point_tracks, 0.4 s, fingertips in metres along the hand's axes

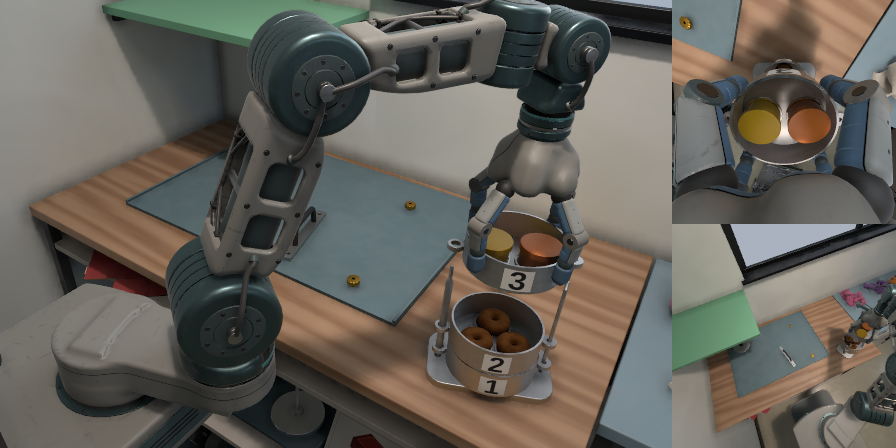R 239 25 752, -2 84 54, 54 47 -70, 125, tips 0 -71 158, 72 0 158, 0 72 158, -72 0 158. Base. Camera 667, 2 -84 -55
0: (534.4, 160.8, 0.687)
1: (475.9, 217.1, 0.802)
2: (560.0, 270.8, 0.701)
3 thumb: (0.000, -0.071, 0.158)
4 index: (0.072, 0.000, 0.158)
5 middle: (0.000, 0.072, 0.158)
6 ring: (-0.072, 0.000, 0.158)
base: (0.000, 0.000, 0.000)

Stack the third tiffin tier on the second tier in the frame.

0: (528.7, 182.6, 0.704)
1: (476.2, 237.0, 0.815)
2: (548.6, 286.5, 0.724)
3 thumb: (0.000, -0.051, 0.158)
4 index: (0.041, 0.000, 0.157)
5 middle: (0.000, 0.040, 0.157)
6 ring: (-0.040, 0.000, 0.157)
